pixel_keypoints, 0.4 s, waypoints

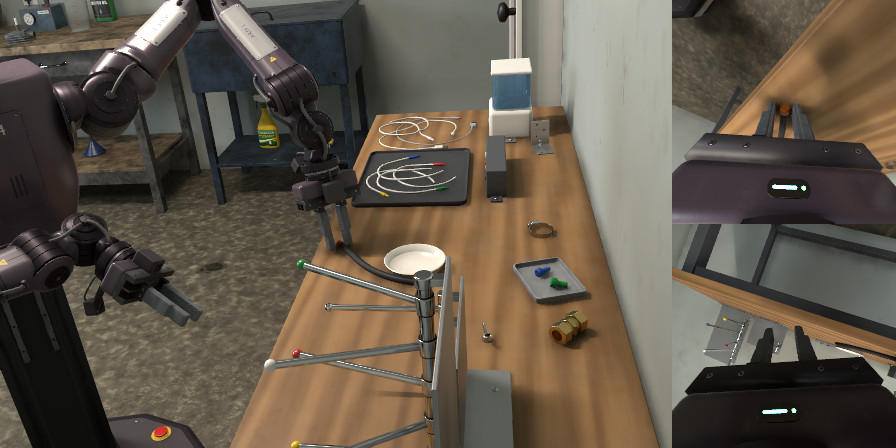R -223 135 1045, 82 53 -22, 29 -5 96, 30. L 5 30 1282, 23 95 20, 89 -29 35, 24. Camera 612, -11 -89 -44

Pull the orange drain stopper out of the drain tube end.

R291568500 L486429500506521497497525503
